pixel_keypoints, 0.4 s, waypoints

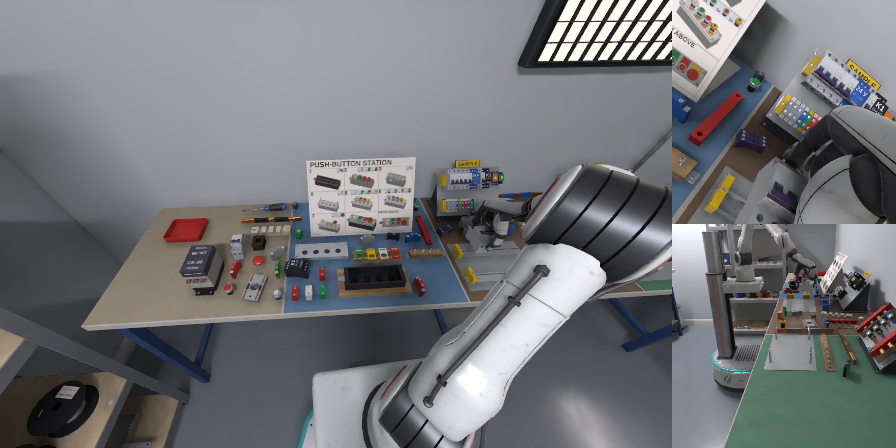R 512 39 837, 0 70 71, -6 -71 70, 52, tips 21 17 176, 21 115 178, 9 64 89, -15 61 79, -31 59 72. Base. Head -7 45. Camera 1588, 0 -71 -71

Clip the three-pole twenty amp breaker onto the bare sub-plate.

R654486523643531528636513514t501526497i503475497m500500500r500500501l501500500 B500500500
